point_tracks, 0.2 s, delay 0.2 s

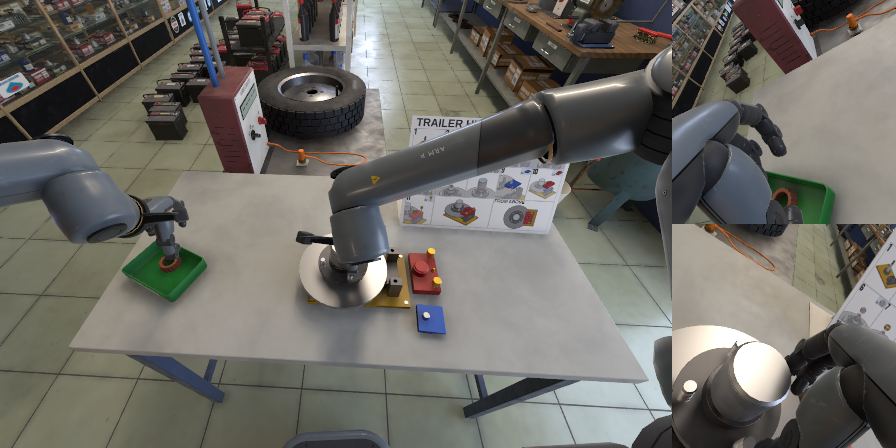R 48 70 599, -1 67 74, 32 -70 64, 54, tips 17 11 124, 27 82 125, 6 82 125, -13 40 66. L -320 29 564, 0 65 76, 29 73 -62, 29, tips 18 -16 108, 27 -78 109, 6 -44 75, -13 -40 66. Head -2 49. Camera 1480, 0 -66 -75
0: (362.0, 217.5, 0.510)
1: (352.5, 269.4, 0.576)
2: (361.7, 242.7, 0.623)
3: (0.017, 0.011, 0.124)
4: (0.027, 0.082, 0.125)
5: (0.006, 0.082, 0.125)
6: (-0.013, 0.040, 0.066)
10: (147.0, 194.0, 0.473)
11: (176.3, 246.6, 0.549)
12: (177.8, 228.4, 0.579)
13: (0.018, -0.016, 0.108)
14: (0.027, -0.078, 0.109)
15: (0.006, -0.044, 0.075)
16: (-0.013, -0.040, 0.066)
head: (-0.037, 0.851)

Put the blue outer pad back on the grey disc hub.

0: (419.5, 242.5, 0.472)
1: (405.4, 292.6, 0.541)
2: (405.0, 266.4, 0.581)
3: (0.017, 0.020, 0.124)
4: (0.027, 0.087, 0.125)
5: (0.006, 0.070, 0.125)
10: (147.6, 193.9, 0.471)
11: (176.9, 246.7, 0.547)
12: (178.3, 228.3, 0.577)
13: (0.018, -0.015, 0.108)
